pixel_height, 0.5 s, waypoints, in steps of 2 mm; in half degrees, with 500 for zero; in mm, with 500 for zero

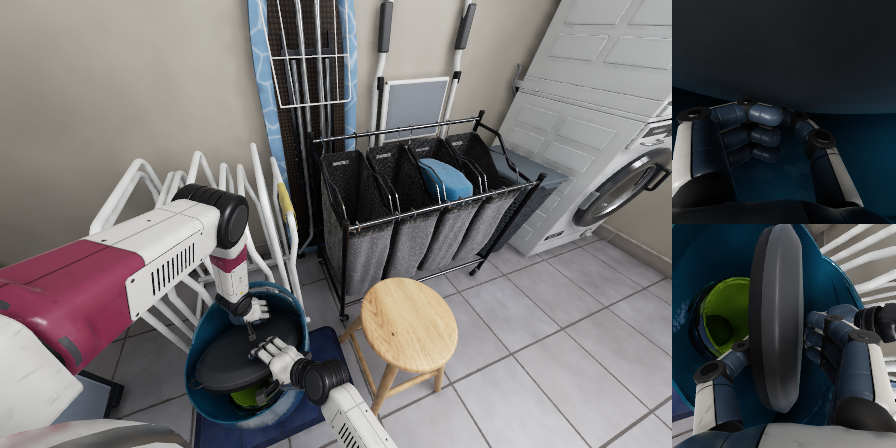R -194 690 198, -75 59 31, -32 -73 60, 52, tips 0 -36 145, 23 34 147, 0 34 147, -23 34 147. L -298 790 361, -9 98 20, -91 0 -41, 0, tips 0 0 145, 23 -11 108, 0 -11 108, -23 -11 109. Camera 1129, 0 67 74, 100 0 0

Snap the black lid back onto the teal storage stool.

R264361219500500500488t500503500i500491500m500491500r500491500 L251319169t500500500i500500500m500500500r500500500
